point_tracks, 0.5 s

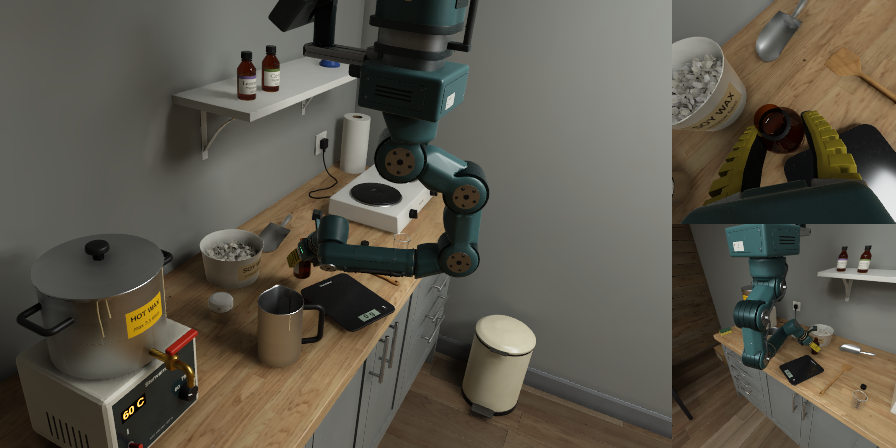R -94 99 1520, -38 34 86, 88 -17 45, 45. Base. Camera 890, 8 -88 -47
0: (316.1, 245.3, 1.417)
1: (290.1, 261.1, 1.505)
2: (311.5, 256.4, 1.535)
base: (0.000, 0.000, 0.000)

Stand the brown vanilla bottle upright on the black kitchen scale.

0: (316.1, 245.1, 1.417)
1: (291.7, 260.6, 1.507)
2: (309.9, 256.6, 1.532)
base: (-0.071, -0.001, 0.000)
